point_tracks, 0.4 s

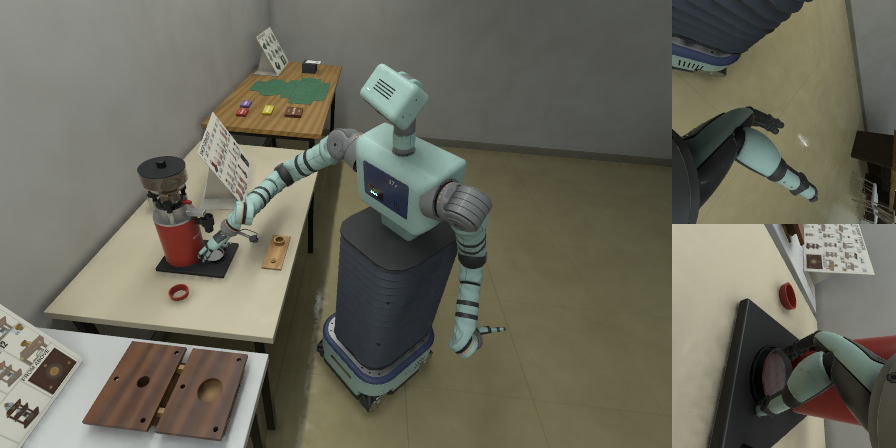R -428 106 1256, -35 53 77, -71 39 -59, 74, tips 13 -3 105, 17 83 106, 3 84 105. L 567 376 1272, 98 -15 16, 12 -28 -95, 81, tips 13 10 103, 18 -89 104, 3 -90 105. Base. Camera 1633, 5 -78 -62
0: (216.9, 235.9, 1.164)
1: (225.5, 247.2, 1.284)
2: (201.3, 259.0, 1.229)
3: (0.013, -0.003, 0.105)
4: (0.017, 0.083, 0.106)
5: (0.003, 0.084, 0.105)
10: (463.0, 334.9, 1.252)
11: (501.8, 328.2, 1.224)
12: (486.5, 328.2, 1.320)
13: (0.013, 0.010, 0.103)
14: (0.018, -0.089, 0.104)
15: (0.003, -0.090, 0.105)
base: (0.000, 0.000, 0.000)

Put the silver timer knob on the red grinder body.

0: (221.8, 231.7, 1.151)
1: (230.0, 243.5, 1.271)
2: (205.8, 255.3, 1.216)
3: (0.013, -0.003, 0.106)
4: (0.017, 0.082, 0.107)
